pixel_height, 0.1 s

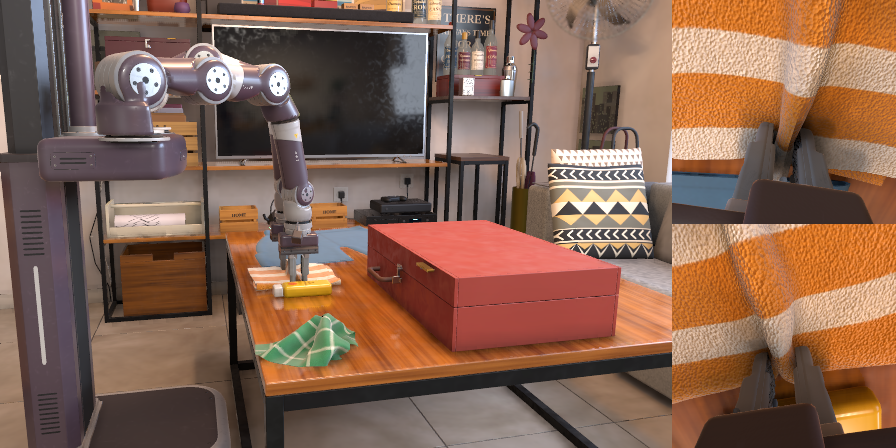R -94 403 1395, 0 100 1, 97 0 23, 19. L -133 404 1556, 0 100 0, -97 0 -24, 18. Base. Camera 423, 0 18 98, 100 0 0

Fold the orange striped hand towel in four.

R297280018500500500498 L287264017500500500499 B500500500
